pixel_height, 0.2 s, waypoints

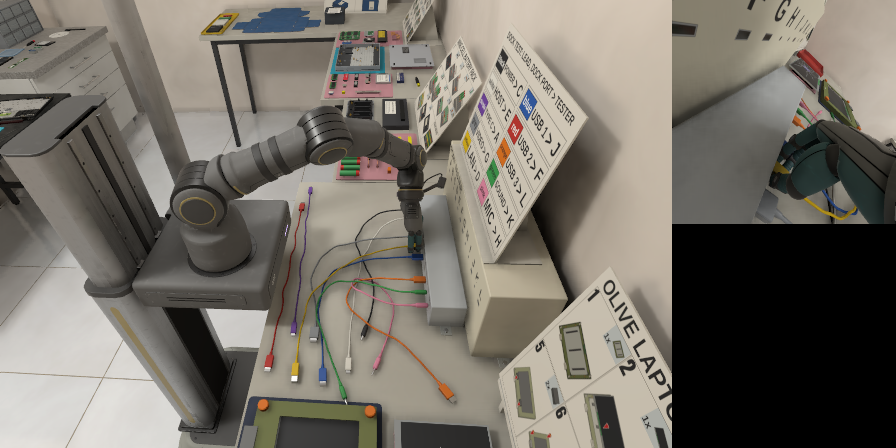R 162 734 720, 8 100 -3, -17 -2 -99, 8, tips 9 29 104, 18 49 105, 3 50 105. Base. Camera 776, -4 67 74, 100 5 0

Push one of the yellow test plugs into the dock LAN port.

R419244042500500499492t507527487i498485494m501487493 B500500500
